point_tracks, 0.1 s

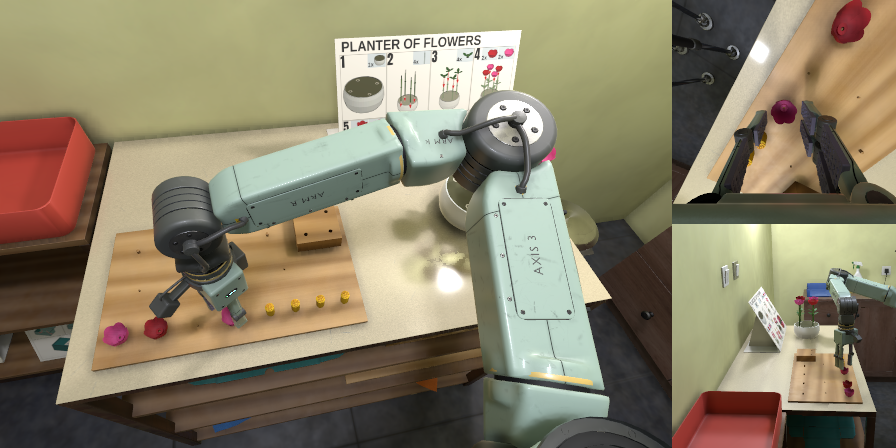R -177 137 589, -6 59 81, -72 -59 38, 43. Base. Camera 629, 6 -58 -81
0: (211.7, 271.7, 0.492)
1: (239.7, 319.6, 0.577)
2: (216.5, 293.7, 0.601)
base: (0.000, 0.000, 0.000)

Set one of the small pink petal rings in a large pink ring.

0: (211.9, 272.2, 0.493)
1: (239.8, 320.0, 0.578)
2: (216.6, 294.1, 0.602)
